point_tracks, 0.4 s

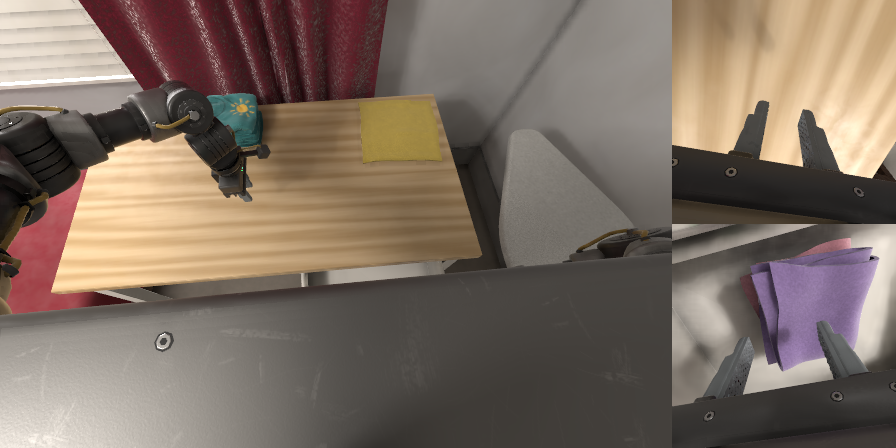R 191 240 798, -22 32 92, -97 0 -23, 65. L -233 -87 777, 6 37 93, 10 92 -37, 32. Base. Camera 1616, 0 -40 -91
0: (428.6, 309.6, 0.687)
1: (420.0, 310.6, 0.807)
2: (391.2, 312.8, 0.788)
10: (228.2, 164.9, 0.665)
11: (246.2, 198.7, 0.767)
12: (246.6, 181.5, 0.786)
base: (0.000, 0.000, 0.000)

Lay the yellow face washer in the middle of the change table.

0: (428.2, 311.4, 0.655)
1: (420.5, 309.1, 0.778)
2: (389.2, 311.5, 0.759)
10: (228.2, 164.8, 0.665)
11: (246.2, 198.7, 0.767)
12: (246.6, 181.5, 0.786)
